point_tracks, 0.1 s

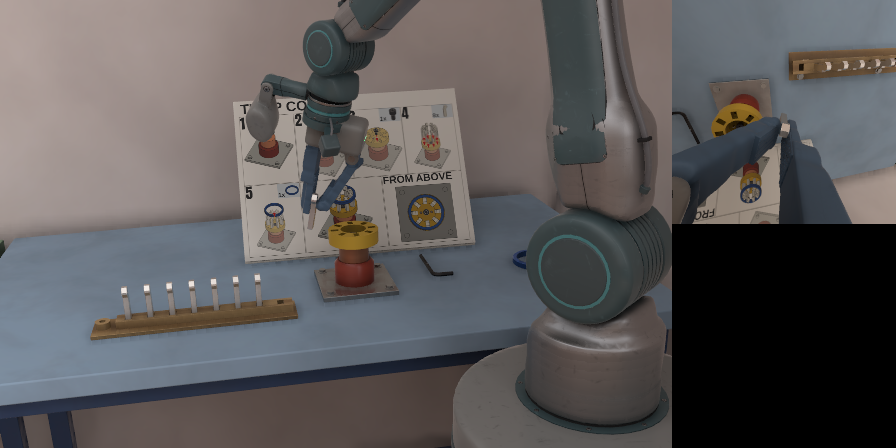R -36 -31 1172, -16 86 49, -97 -24 10, 7. Camera 491, -4 -95 -32
0: (323.6, 130.7, 1.113)
1: (320.1, 204.6, 1.171)
2: (303.3, 200.5, 1.173)

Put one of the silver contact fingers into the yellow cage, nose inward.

0: (348.0, 120.7, 1.154)
1: (346.0, 194.4, 1.205)
2: (334.6, 191.1, 1.212)
